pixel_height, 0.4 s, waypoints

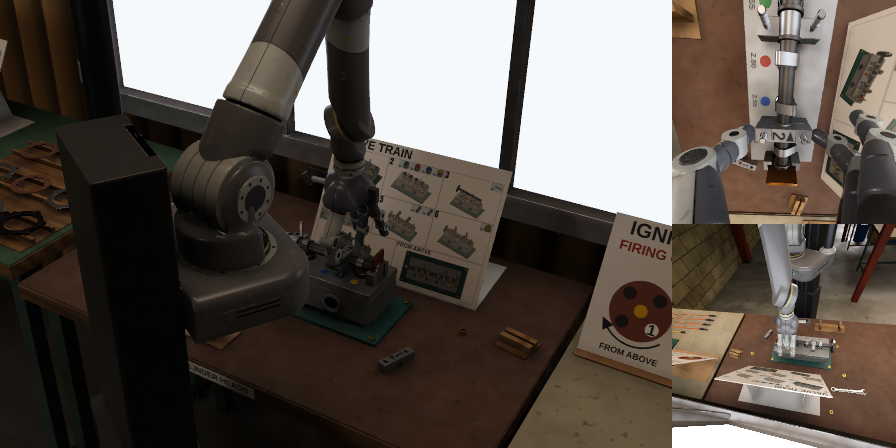R 24 922 1480, -1 100 1, 52 0 85, 75, tips 0 -51 176, 30 94 176, 0 47 178, -30 102 174. Base. Camera 1078, 0 51 86, 100 0 0

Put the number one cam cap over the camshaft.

R364238187500504501518t500492500i500519489m500510500r500518487 B500500500
